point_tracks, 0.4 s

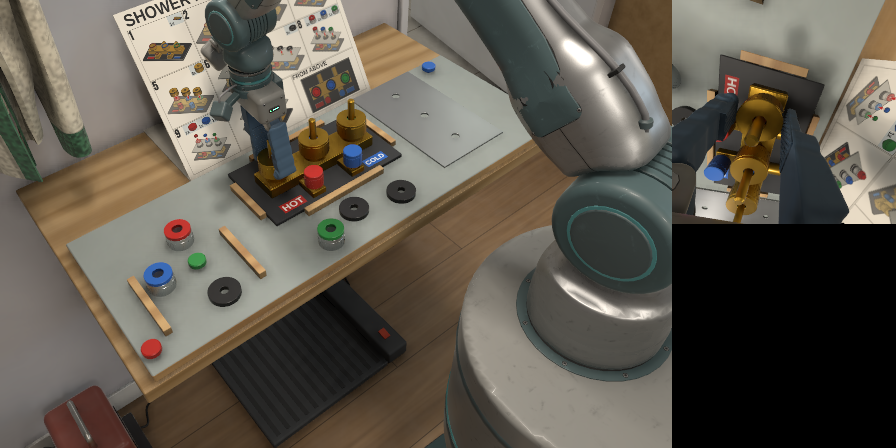R -121 -121 1068, 5 68 74, -59 -58 57, 56. Camera 773, -4 -68 -73
0: (253.1, 92.2, 0.980)
1: (275.2, 163.0, 1.047)
2: (251.6, 139.9, 1.090)

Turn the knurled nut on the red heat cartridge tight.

0: (245.1, 100.6, 0.966)
1: (277.7, 159.3, 1.053)
2: (232.2, 160.7, 1.054)
